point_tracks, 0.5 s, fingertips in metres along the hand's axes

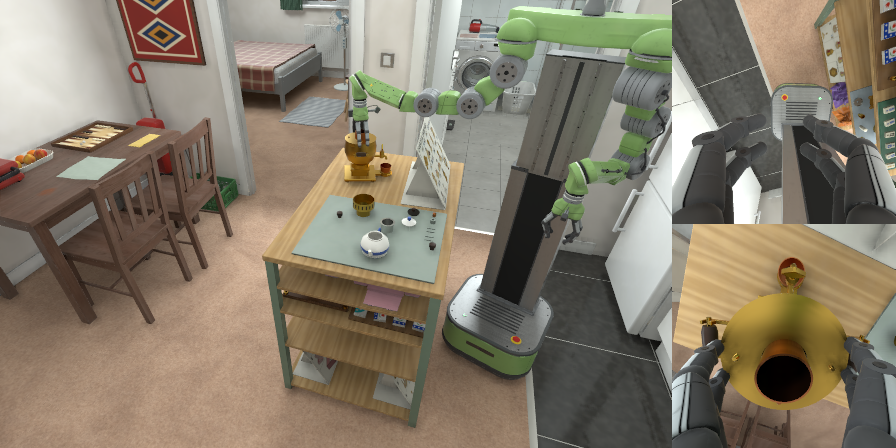R 114 -401 1813, 6 80 59, 12 58 -80, 126, tips 19 -74 146, 18 74 146, -18 75 146, -18 -74 146. L 790 41 1393, 2 81 58, -78 -35 51, 40, tips 18 28 146, 18 -28 146, -18 -28 146, -18 28 146. Base. Camera 1794, -2 -81 -58
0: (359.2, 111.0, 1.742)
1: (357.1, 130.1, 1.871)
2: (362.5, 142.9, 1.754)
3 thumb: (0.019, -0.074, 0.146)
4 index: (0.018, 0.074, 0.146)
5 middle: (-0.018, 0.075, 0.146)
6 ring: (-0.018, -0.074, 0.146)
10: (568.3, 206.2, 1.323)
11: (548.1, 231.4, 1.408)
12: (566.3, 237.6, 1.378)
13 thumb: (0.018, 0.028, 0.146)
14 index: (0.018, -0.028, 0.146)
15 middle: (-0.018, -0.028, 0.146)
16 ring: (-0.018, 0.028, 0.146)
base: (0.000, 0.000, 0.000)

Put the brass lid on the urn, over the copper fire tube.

0: (359.1, 110.9, 1.741)
1: (357.1, 129.9, 1.870)
2: (362.5, 142.7, 1.753)
3 thumb: (0.019, -0.077, 0.145)
4 index: (0.018, 0.077, 0.145)
5 middle: (-0.018, 0.078, 0.145)
6 ring: (-0.018, -0.077, 0.145)
10: (568.2, 206.2, 1.323)
11: (548.1, 231.4, 1.408)
12: (566.2, 237.5, 1.378)
14 index: (0.018, -0.027, 0.146)
15 middle: (-0.018, -0.027, 0.146)
16 ring: (-0.018, 0.027, 0.146)
